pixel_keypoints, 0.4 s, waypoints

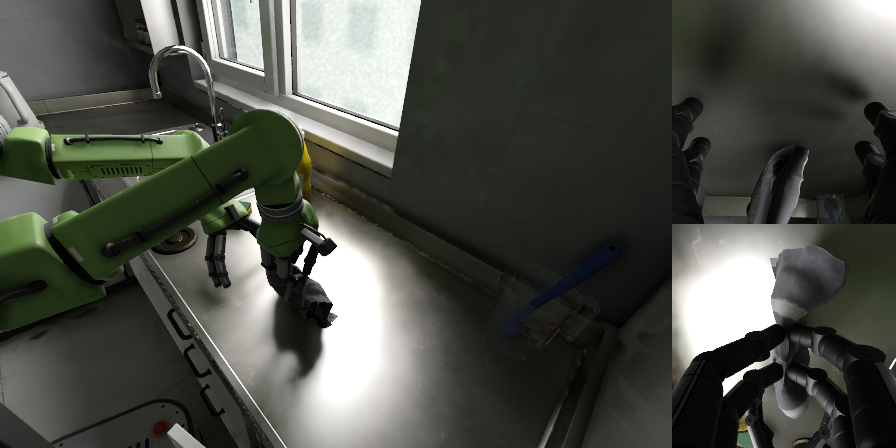R -69 75 546, 3 65 76, -61 61 -50, 1, tips 18 -5 146, 18 11 146, -18 9 147, -18 -8 147. L -196 85 692, 37 88 29, 56 -47 68, 126, tips 18 72 147, 18 -72 146, -18 -72 146, -18 72 146. Camera 513, 5 -81 -59

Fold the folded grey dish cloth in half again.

R438499490457561489450569496t500510495i500485493m500482492r500518491 L386484500i500500500m500500500r500500500
